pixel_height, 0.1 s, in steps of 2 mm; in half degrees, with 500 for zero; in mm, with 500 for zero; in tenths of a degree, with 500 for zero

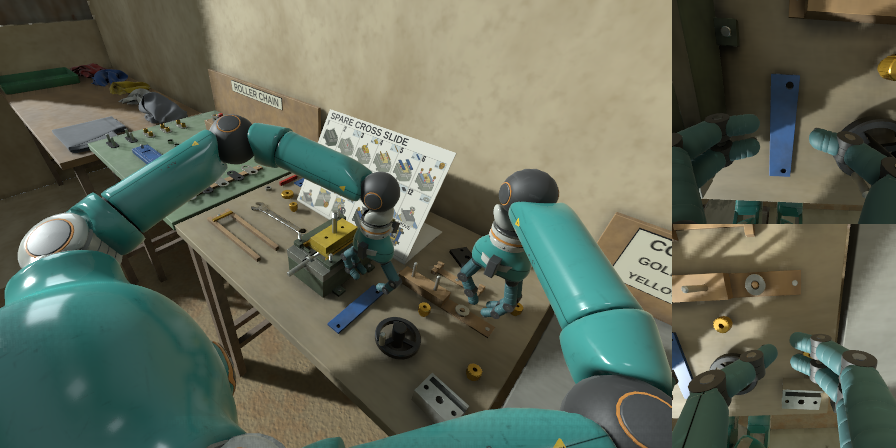R 277 488 409, 0 100 0, 72 0 -69, 11, tips 0 -15 146, 12 13 146, -12 14 146. L 83 555 516, 0 100 0, 72 0 -69, 41, tips 0 30 131, 12 -28 131, -12 -28 131. Base. Camera 1453, 1 61 79, 100 -2 0

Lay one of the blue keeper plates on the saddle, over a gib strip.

R481301482500500500501t500500500i500500500m500500500 L367284446500500500501t500504502i500501500m500501500 B500500500
